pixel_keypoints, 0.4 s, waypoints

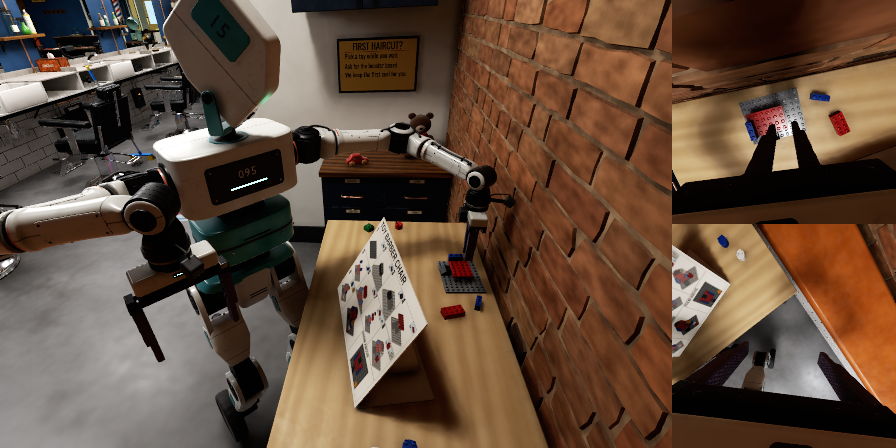R -252 197 654, 5 85 53, -79 36 -50, 128. L 417 92 1131, 5 85 53, -17 53 -83, 28. Base. Camera 819, -5 -85 -53

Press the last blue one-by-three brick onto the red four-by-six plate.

R344585500 L650552451641615438644585469 B500500500
